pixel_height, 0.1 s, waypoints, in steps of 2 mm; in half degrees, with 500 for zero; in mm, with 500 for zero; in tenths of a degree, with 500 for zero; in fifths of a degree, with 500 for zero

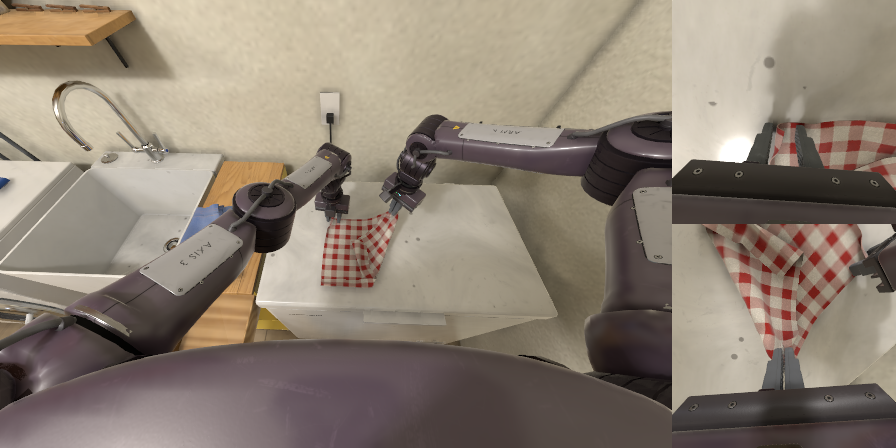R 183 571 433, -5 100 7, -69 -9 72, 2. L -10 672 472, 2 100 3, 98 -2 -18, 28. Base. Head 0 56. Camera 1537, 0 83 56, 100 0 0

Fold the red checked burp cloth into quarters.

R393209483499501500501 L332218430500500500500 B500500500 E498500
